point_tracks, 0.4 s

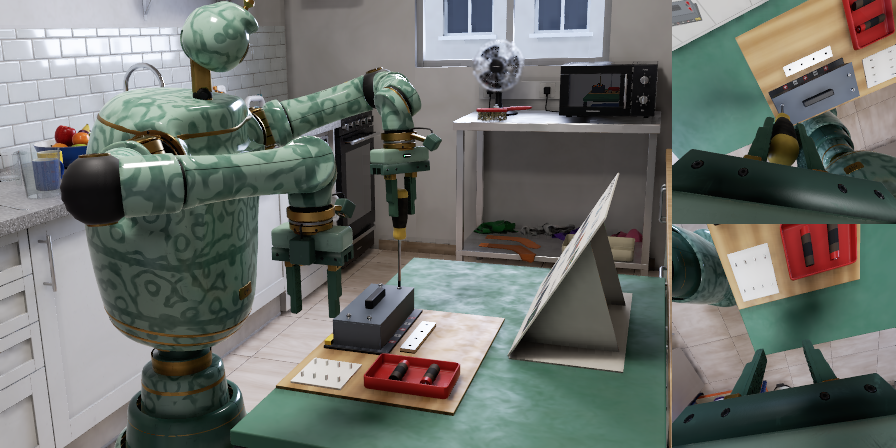R -31 122 1157, 4 97 25, 92 6 -38, 50. L 130 -29 1536, 5 99 15, -86 12 -50, 29. Base. Camera 568, -3 -97 -24
0: (310.5, 227.0, 1.127)
1: (292.7, 302.8, 1.170)
2: (336.0, 307.6, 1.143)
10: (398.4, 147.4, 1.518)
11: (390.6, 209.8, 1.524)
12: (410.9, 207.1, 1.548)
base: (0.000, 0.000, 0.000)

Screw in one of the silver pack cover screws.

0: (310.5, 227.0, 1.127)
1: (292.7, 302.9, 1.170)
2: (336.0, 307.7, 1.143)
10: (398.0, 148.2, 1.518)
11: (389.8, 209.9, 1.531)
12: (408.9, 208.8, 1.539)
